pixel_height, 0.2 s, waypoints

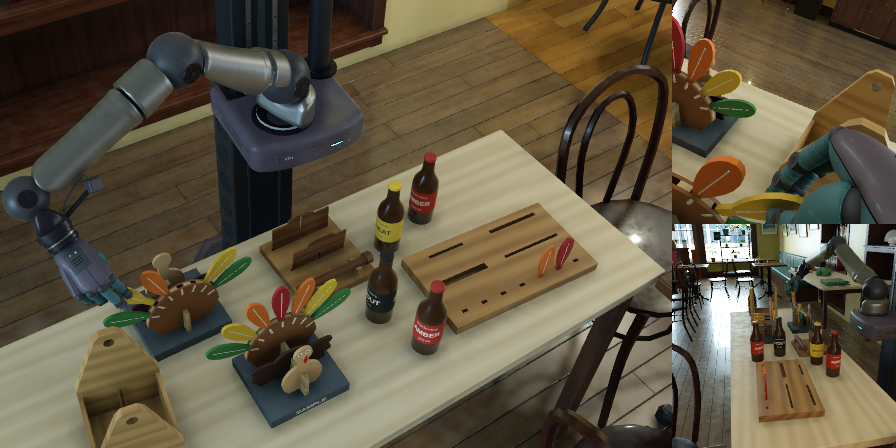R -323 1210 945, 33 93 16, 55 -5 -83, 1, tips 15 39 125, 24 56 126, 7 55 125, -10 43 56, -22 42 51. Base. Camera 1401, 4 73 68, 100 -5 0

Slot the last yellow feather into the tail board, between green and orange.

R123295184499499500499t502515495i499493498m499494497r500500500l501500500 B500500500
